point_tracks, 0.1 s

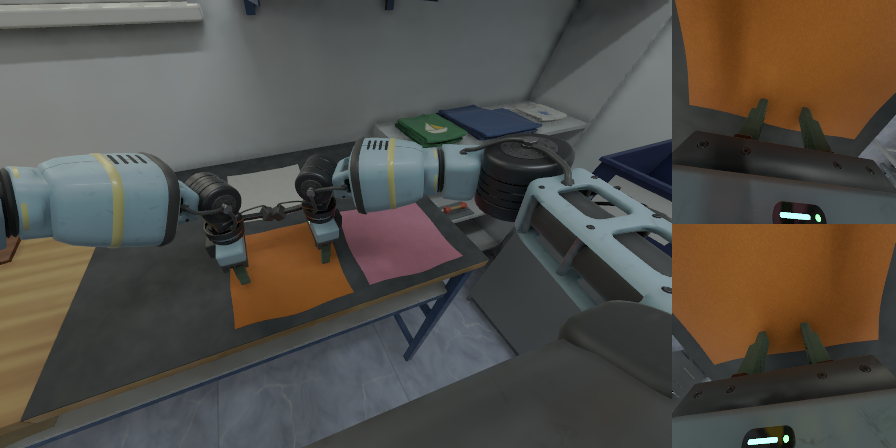R -34 64 598, 0 71 70, -34 -66 67, 45. L -211 104 557, -1 71 70, 34 67 -66, 45. Base. Head -18 45. Camera 483, 0 -71 -71
0: (318.9, 213.0, 0.514)
1: (325.3, 259.3, 0.576)
2: (317.3, 239.7, 0.620)
10: (227.1, 232.7, 0.472)
11: (244.0, 280.2, 0.535)
12: (241.5, 257.6, 0.578)
base: (0.000, 0.000, 0.000)
head: (-0.315, 0.788)

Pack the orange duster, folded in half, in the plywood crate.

0: (319.0, 214.1, 0.516)
1: (325.4, 260.1, 0.578)
2: (317.3, 240.5, 0.622)
10: (227.6, 233.6, 0.474)
11: (244.3, 280.9, 0.537)
12: (241.9, 258.3, 0.580)
